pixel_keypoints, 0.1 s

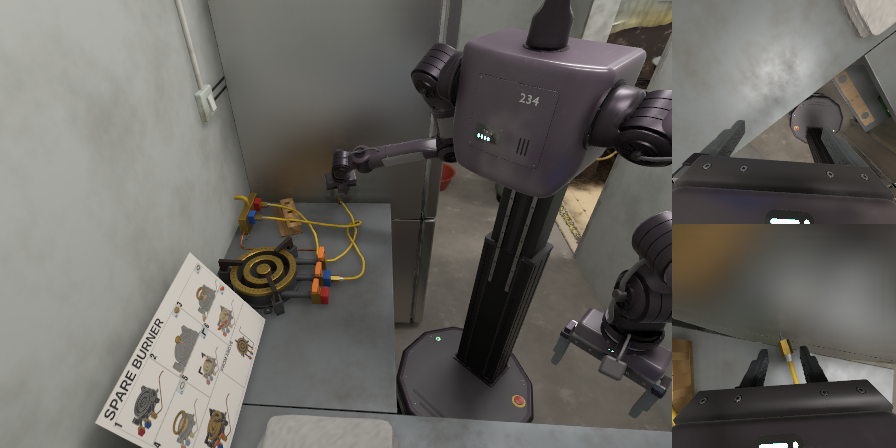R 12 -122 1519, -4 40 91, 98 -16 11, 44. L 418 254 636, 5 78 63, -65 -45 61, 110. Base. Camera 915, -5 -78 -62

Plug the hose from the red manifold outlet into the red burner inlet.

R504430504496455504509452503 L786666500 B500500500
